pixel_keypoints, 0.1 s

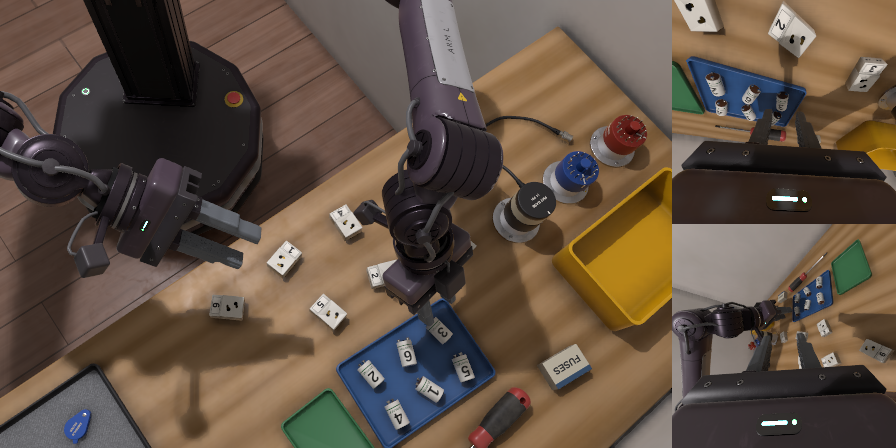R -107 24 698, 85 36 38, -53 64 57, 36. L 134 108 831, 23 61 76, 71 -64 30, 34. Camera 883, 8 -33 -94

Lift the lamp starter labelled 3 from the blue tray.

R308491511421534488404568502 L593559504611606511585645512
